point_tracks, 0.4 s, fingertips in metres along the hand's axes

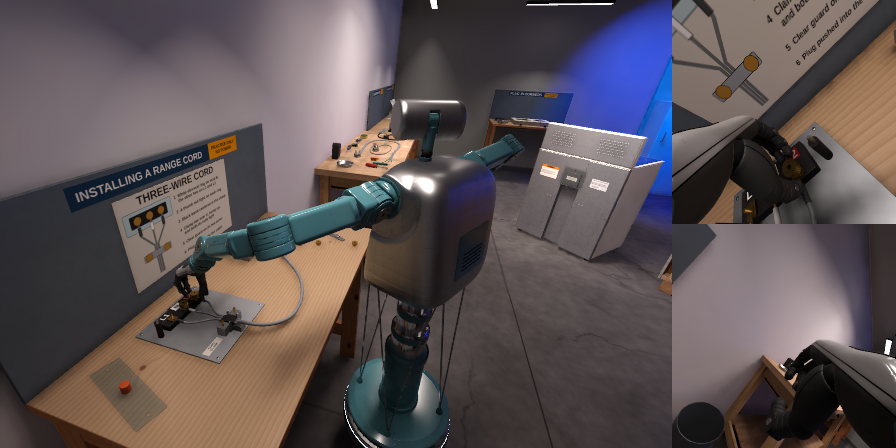R 417 -147 1656, -47 46 75, -37 -88 30, 18, tips 17 23 106, 17 70 108, 6 44 75. L -456 220 1026, -4 89 45, 95 16 -25, 37, tips 14 -21 124, 24 -73 125, 6 -72 126. Base. Camera 723, 4 -89 -45
0: (431.7, 181.7, 1.566)
1: (417.2, 197.7, 1.650)
2: (413.8, 191.4, 1.662)
3 thumb: (0.017, 0.023, 0.106)
4 index: (0.017, 0.070, 0.108)
5 middle: (0.006, 0.044, 0.075)
10: (186.7, 259.9, 0.973)
11: (200.6, 293.4, 1.019)
12: (185.7, 289.5, 1.033)
13 thumb: (0.014, -0.021, 0.124)
14 index: (0.024, -0.073, 0.125)
15 middle: (0.006, -0.072, 0.126)
base: (0.000, 0.000, 0.000)

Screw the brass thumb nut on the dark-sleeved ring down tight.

0: (431.7, 181.6, 1.566)
1: (417.2, 197.7, 1.650)
2: (413.8, 191.4, 1.662)
10: (187.0, 260.0, 0.974)
11: (200.8, 293.4, 1.020)
12: (186.0, 289.6, 1.035)
13 thumb: (0.015, -0.021, 0.125)
